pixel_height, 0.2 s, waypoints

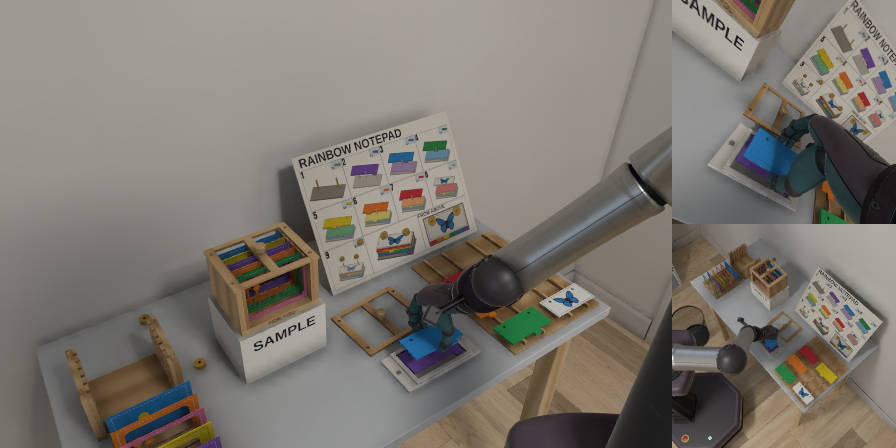R 163 753 722, 2 100 1, -54 0 84, 47, tips 15 14 125, 24 76 125, 6 76 125, -10 41 61, -22 41 55. Base. Camera 811, -1 57 82, 100 1 0

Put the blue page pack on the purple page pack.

R430336054500500500485t501505499i500497500m500498500r500500500l500500500
